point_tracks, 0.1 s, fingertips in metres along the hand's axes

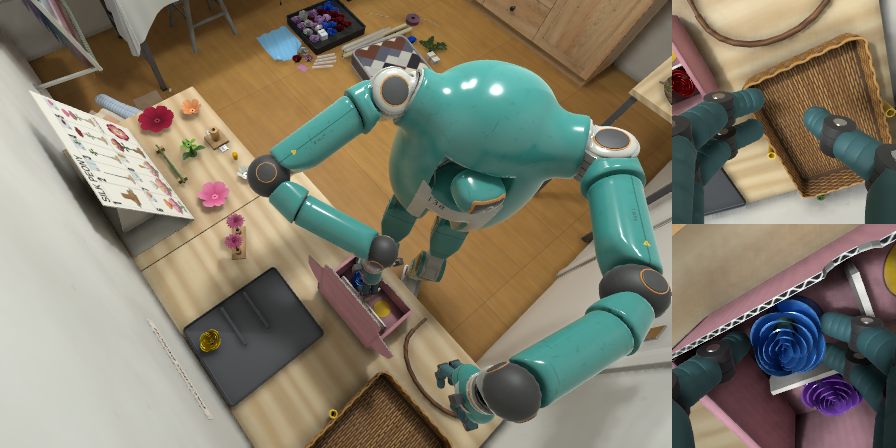R 72 145 1055, -12 36 93, 21 92 -33, 45, tips 0 -31 145, 12 31 146, -12 30 146. L 219 322 720, -6 42 91, 25 88 -39, 26, tips 0 22 146, 12 -21 147, -12 -21 147. Base. Camera 1050, 7 -43 -90
0: (370.2, 264.3, 0.944)
1: (358.4, 264.2, 1.065)
2: (363.8, 286.7, 1.044)
3 thumb: (0.000, -0.031, 0.145)
4 index: (0.012, 0.031, 0.146)
5 middle: (-0.012, 0.030, 0.146)
10: (475.9, 392.1, 0.612)
11: (455.2, 406.2, 0.711)
12: (446.2, 380.6, 0.729)
13 thumb: (0.000, 0.022, 0.146)
14 index: (0.012, -0.021, 0.147)
15 middle: (-0.012, -0.021, 0.147)
base: (0.000, 0.000, 0.000)

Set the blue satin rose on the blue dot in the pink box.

0: (370.0, 264.6, 0.946)
1: (358.4, 265.1, 1.068)
2: (363.6, 286.5, 1.047)
3 thumb: (0.000, -0.030, 0.145)
4 index: (0.012, 0.030, 0.146)
5 middle: (-0.012, 0.029, 0.146)
10: (476.0, 392.2, 0.612)
11: (455.3, 406.3, 0.711)
12: (446.3, 380.6, 0.729)
13 thumb: (0.000, 0.021, 0.146)
14 index: (0.012, -0.020, 0.147)
15 middle: (-0.012, -0.020, 0.147)
